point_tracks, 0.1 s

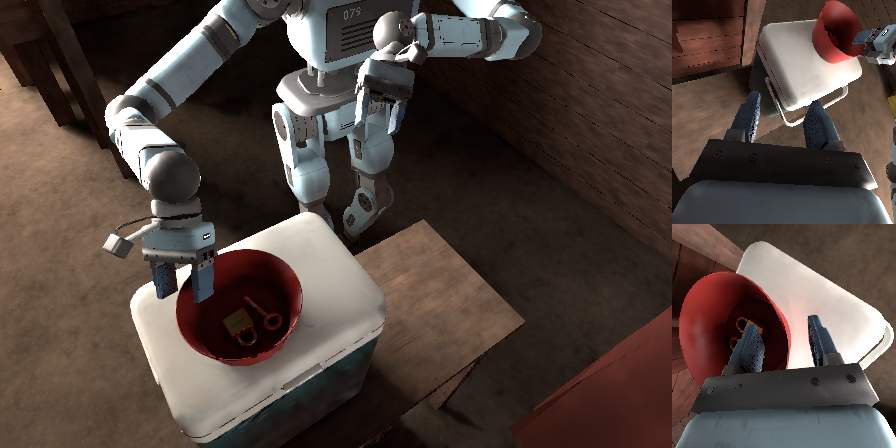R -233 101 650, 3 98 21, -95 -3 30, 55. L 78 -188 776, -18 98 -9, -96 -20 -22, 55. Camera 1089, 4 -63 -78
0: (175.6, 212.0, 0.625)
1: (205.0, 290.3, 0.639)
2: (163.7, 286.5, 0.661)
10: (388.0, 59.9, 0.787)
11: (357.8, 116.2, 0.768)
12: (395.7, 126.3, 0.785)

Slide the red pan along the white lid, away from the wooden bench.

0: (172.5, 186.8, 0.617)
1: (202.5, 266.6, 0.630)
2: (160.7, 263.6, 0.653)
10: (388.0, 59.5, 0.787)
11: (357.7, 115.8, 0.768)
12: (395.7, 126.0, 0.785)
